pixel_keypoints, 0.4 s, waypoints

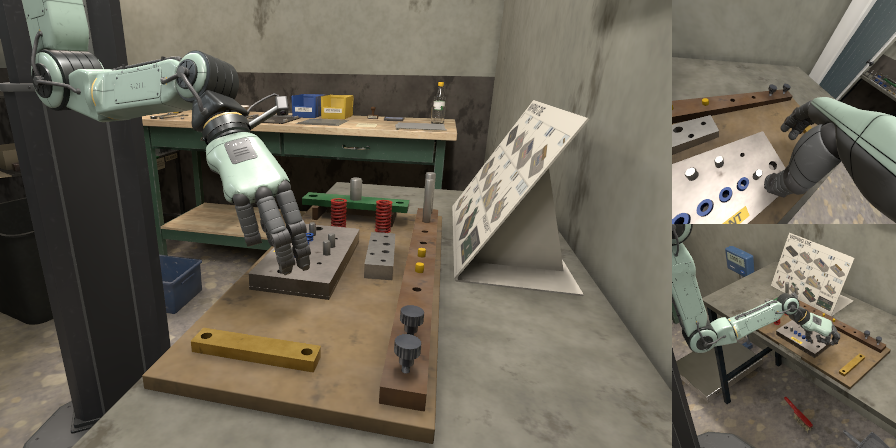R -76 31 621, 20 91 38, 38 28 -88, 80, tips 20 10 149, 31 111 150, 8 106 150, -14 49 79. Base. Camera 321, 2 -94 -33

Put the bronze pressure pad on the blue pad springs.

R423431431439550413444580442t500516500i500483500m500482500r500500499 B500500500
